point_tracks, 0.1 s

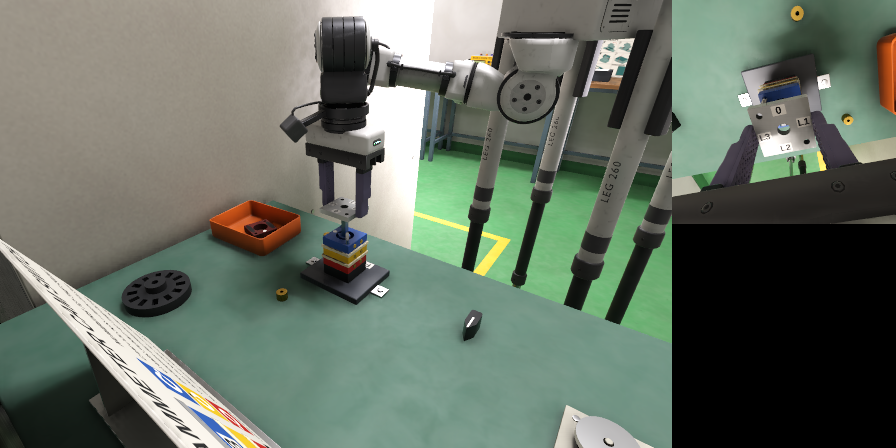R 13 -32 589, 2 88 48, -78 -28 56, 55. Base. Camera 390, -1 -88 -47
0: (342.8, 125.5, 0.532)
1: (363.2, 208.6, 0.569)
2: (325.3, 196.5, 0.610)
base: (0.000, 0.000, 0.000)

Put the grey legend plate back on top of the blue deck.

0: (342.7, 131.8, 0.536)
1: (360.4, 213.1, 0.576)
2: (327.7, 202.3, 0.612)
